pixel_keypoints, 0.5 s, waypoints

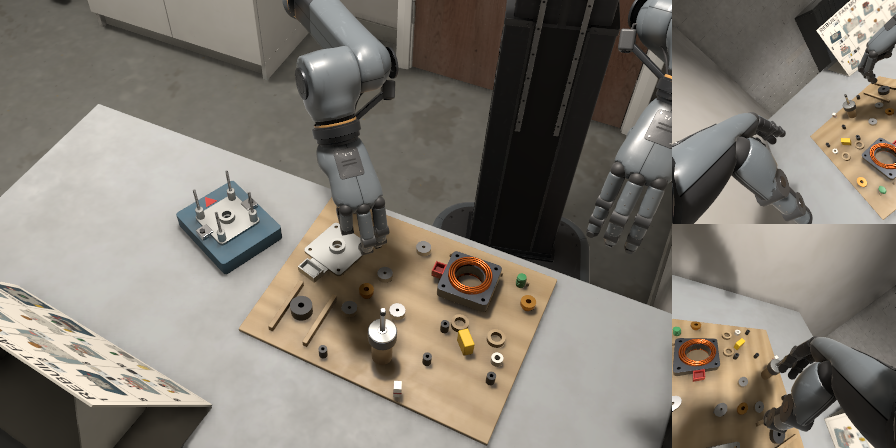R 40 0 1098, 3 63 77, 30 73 -61, 56, tips 17 9 124, 27 80 125, 6 82 125, -13 40 67. L 356 -29 946, 3 64 77, 56 -65 52, 96, tips 17 13 122, 29 -106 123, 6 -107 125, -18 -107 121. Base. Camera 1038, -3 -64 -77

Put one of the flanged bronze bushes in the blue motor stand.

R526461548521520537532557553t501517498i499484499m500485498r500501499 L809359500798422500765510500 B500500500
